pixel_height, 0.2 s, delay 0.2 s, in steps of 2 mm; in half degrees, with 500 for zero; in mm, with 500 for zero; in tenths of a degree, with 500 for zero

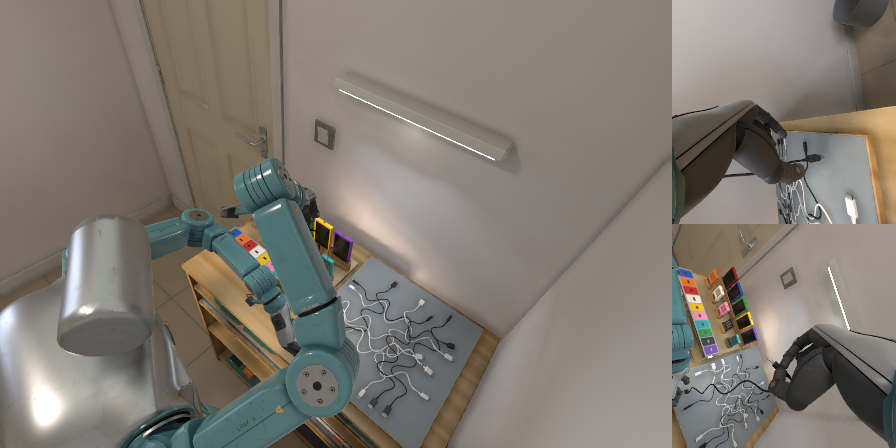R -7 526 489, 29 96 -7, 24 0 97, 0, tips 21 36 106, 20 53 108, 7 46 62. L -5 952 459, 62 78 9, -16 1 99, 32, tips 15 -14 124, 15 -79 125, 6 -43 74. Base. Camera 1843, 6 71 70, 100 -9 0

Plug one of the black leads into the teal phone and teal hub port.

R308234654500500500501t500510495i501491494m500500500 L303341446500500500499t500500500i500500500m500500499 B500500500
